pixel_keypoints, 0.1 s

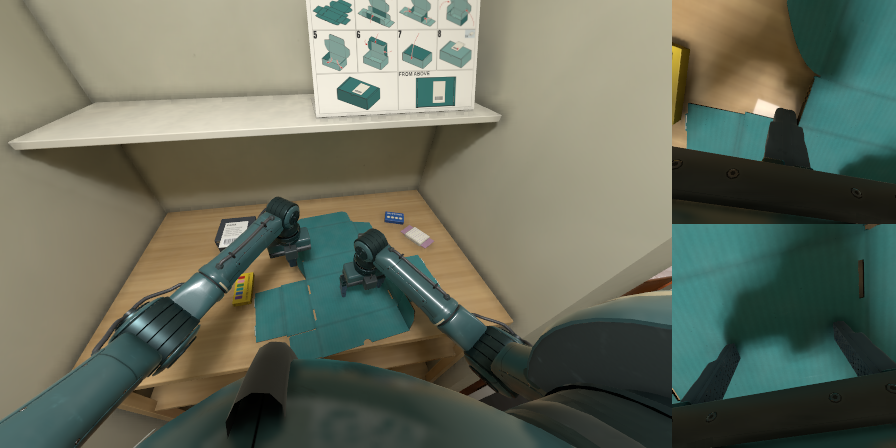R 75 189 666, -2 68 74, 96 -19 20, 100. L -130 114 672, -4 68 74, 95 -20 23, 0. Base. Head -14 43. Camera 608, 0 -73 -68

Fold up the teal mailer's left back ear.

R529564509504604507543588509 L463519512469552517463554517 B500500500
